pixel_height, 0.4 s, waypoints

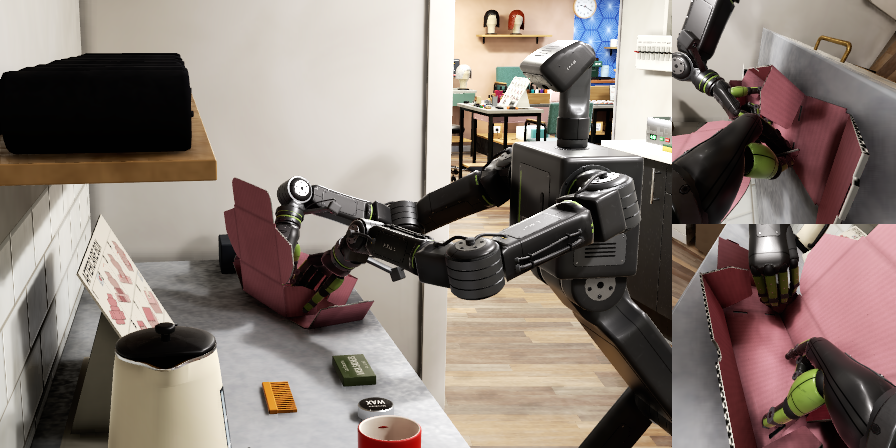R -111 553 2000, -1 100 0, -27 0 -96, 63, tips 14 -7 124, 15 99 125, 6 44 74, -10 40 66, -21 39 59. L -57 546 1834, -59 80 -7, 14 1 -99, 0, tips 15 -41 125, 21 -52 125, 5 -54 125, -13 -53 122, -28 -51 109. Base. Camera 576, 0 20 98, 100 0 0

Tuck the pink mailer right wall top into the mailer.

R285295003500500500499t502502500i500500499m500500500r500500500l500500501 L307309021500499498500t508465482i498520490m500505498r501504499l501505498 B500500500
